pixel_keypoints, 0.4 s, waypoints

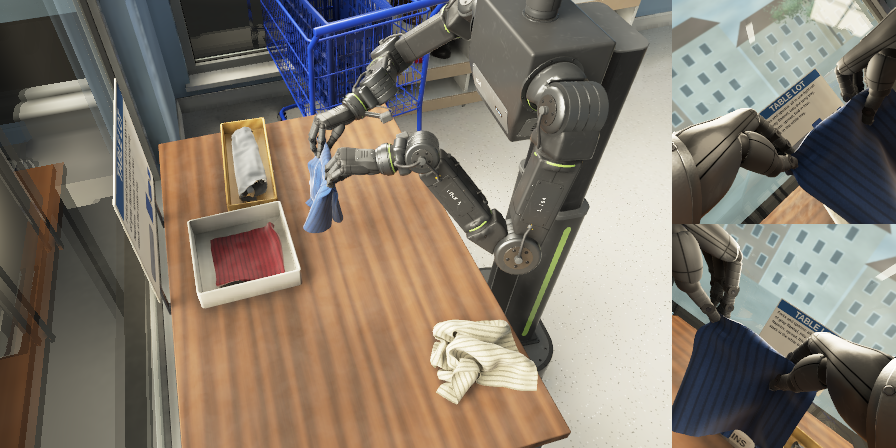R -36 -164 1265, -34 86 38, -82 -7 -57, 0, tips 14 32 106, 20 44 106, 3 43 106, -11 41 104, -23 40 92. L -8 -100 1168, -56 50 66, 83 38 42, 0, tips 13 -30 105, 17 -41 105, 4 -40 105, -11 -38 102, -24 -51 91. Base. Camera 1906, -3 -67 -74

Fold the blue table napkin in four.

R506318509t501532486i496483493m501491495r500498498l500500500 L533376509t503476490i499515493m500506497r500500500l500500500 B500500500
